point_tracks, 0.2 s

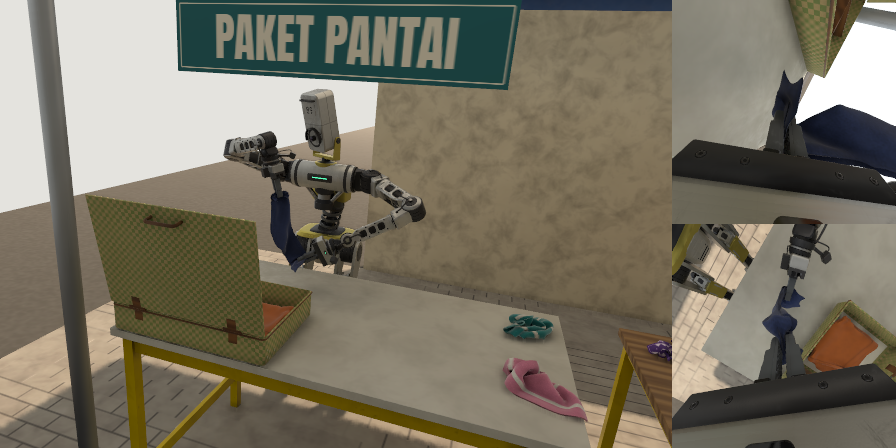R -221 -117 1822, 18 93 32, 48 20 -85, 7. L -141 147 1908, -91 39 10, -40 -84 -36, 4. Base. Camera 808, 6 -96 -28
0: (270.9, 162.7, 1.784)
1: (276.5, 192.2, 1.834)
2: (279.2, 193.3, 1.811)
10: (327.2, 247.9, 1.896)
11: (299.0, 256.9, 1.904)
12: (301.5, 261.7, 1.912)
base: (0.000, 0.000, 0.000)

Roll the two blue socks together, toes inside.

0: (270.0, 164.2, 1.784)
1: (276.4, 193.4, 1.836)
2: (278.7, 194.5, 1.813)
10: (327.3, 247.9, 1.896)
11: (299.2, 257.1, 1.907)
12: (301.3, 261.6, 1.909)
